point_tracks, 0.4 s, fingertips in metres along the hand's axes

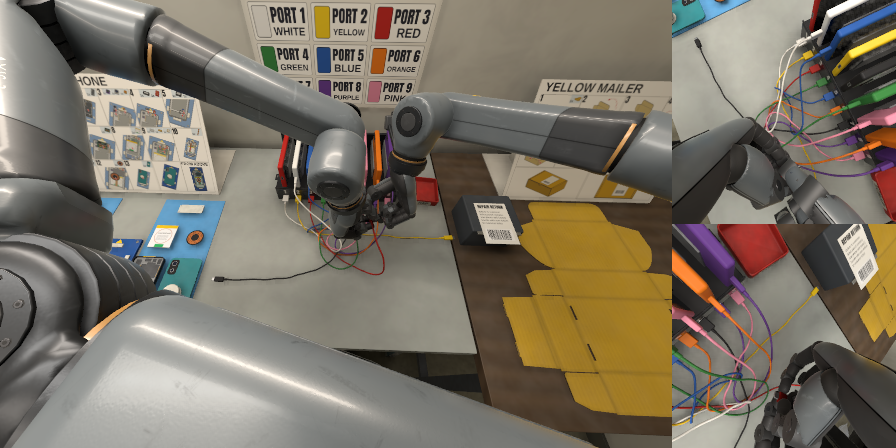R 73 -12 539, -69 57 43, 72 51 48, 0, tips 18 33 108, 25 56 109, 6 45 64, -14 43 56. L 72 -10 531, 73 16 66, 65 -45 -61, 2, tips 16 -36 123, 24 -56 125, 6 -54 124, -13 -40 61. Base. Head 18 58. Camera 577, 0 -54 -84
0: (415.3, 181.7, 0.487)
1: (365.9, 215.2, 0.534)
2: (372.1, 220.1, 0.544)
3 thumb: (0.018, 0.033, 0.108)
4 index: (0.025, 0.056, 0.109)
5 middle: (0.006, 0.045, 0.064)
6 ring: (-0.014, 0.043, 0.056)
10: (326.0, 206.8, 0.452)
11: (372.5, 216.0, 0.525)
12: (364.9, 220.8, 0.538)
13 thumb: (0.016, -0.036, 0.123)
14 index: (0.024, -0.056, 0.125)
15 middle: (0.006, -0.054, 0.124)
16 ring: (-0.013, -0.040, 0.061)
base: (0.000, 0.000, 0.000)
head: (0.318, 1.005)

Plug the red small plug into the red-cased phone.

0: (415.5, 181.8, 0.487)
1: (365.7, 215.0, 0.534)
2: (372.5, 220.4, 0.545)
3 thumb: (0.018, 0.032, 0.108)
4 index: (0.025, 0.058, 0.109)
6 ring: (-0.013, 0.042, 0.056)
10: (325.8, 206.8, 0.452)
11: (372.1, 216.2, 0.525)
12: (365.2, 220.5, 0.538)
13 thumb: (0.018, -0.046, 0.120)
14 index: (0.023, -0.050, 0.122)
15 middle: (0.006, -0.050, 0.121)
16 ring: (-0.013, -0.041, 0.058)
head: (0.319, 1.005)
